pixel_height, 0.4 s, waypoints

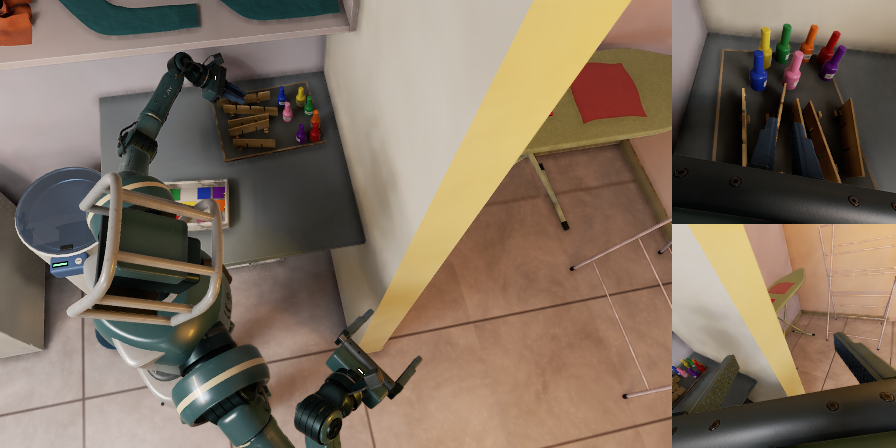R 162 949 207, 64 33 69, 72 5 -69, 110. L -213 1334 1048, 78 62 -2, -2 0 -100, 17. Base. Camera 1433, 6 91 42, 100 -6 0

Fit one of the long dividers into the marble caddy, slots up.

R390338485 L249106046500500502500
